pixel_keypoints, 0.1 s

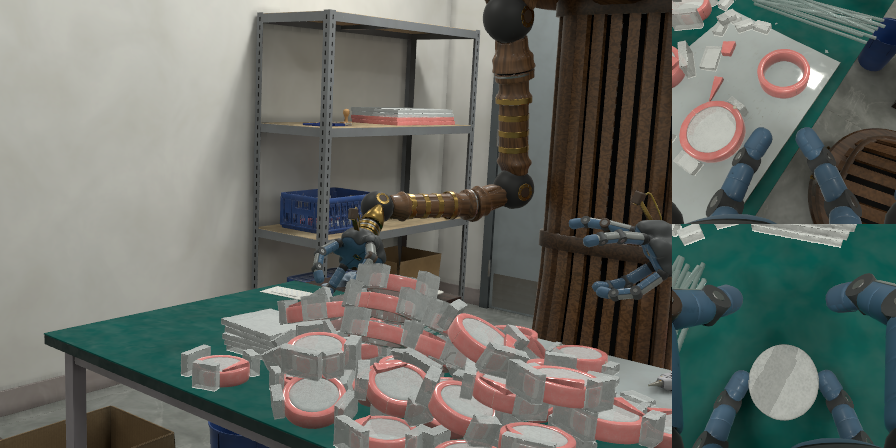R 15 153 1920, -31 69 -66, -53 45 72, 105, tips 0 -61 179, 61 0 179, -1 64 179, -64 1 179. L 532 110 1724, -86 48 19, -26 -72 64, 152, tips 0 142 158, 140 0 160, 0 -30 179, -30 0 179. Camera 520, 4 -99 -16

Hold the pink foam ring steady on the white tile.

R522532500521573502493603499t500500500i500500500m499497499r504501500 L814538500739530501780631499t500500500i500500500m500500500r500500500
